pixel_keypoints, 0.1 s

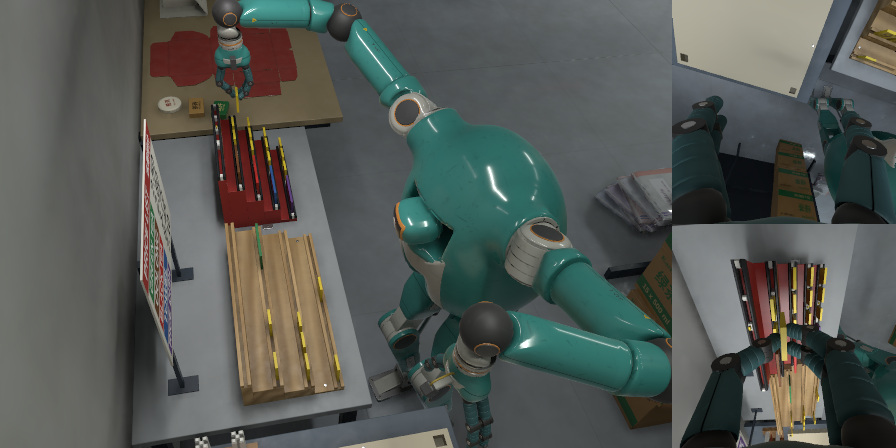R -269 -357 1607, -3 66 75, 98 -12 15, 1, tips 0 -9 145, 12 8 146, -12 8 146. L 194 296 982, -4 66 75, -42 -70 58, 126, tips 0 75 145, 12 -74 147, -12 -74 147. Base. Camera 2083, 4 -65 -76

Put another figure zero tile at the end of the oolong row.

R390237517392294517396293516t500516492i500488494m500488494 L630713500 B500500500
